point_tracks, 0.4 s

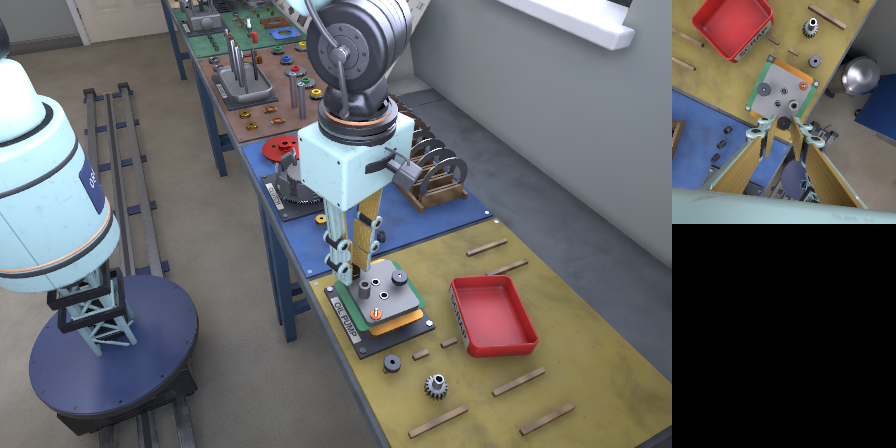R 25 59 657, 0 72 69, -73 48 -50, 28. Camera 584, 0 -72 -69
0: (353.3, 202.1, 0.574)
1: (362.0, 253.1, 0.669)
2: (339.8, 269.4, 0.645)

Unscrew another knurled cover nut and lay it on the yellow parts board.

0: (353.4, 202.0, 0.574)
1: (366.7, 260.1, 0.658)
2: (335.5, 262.1, 0.655)
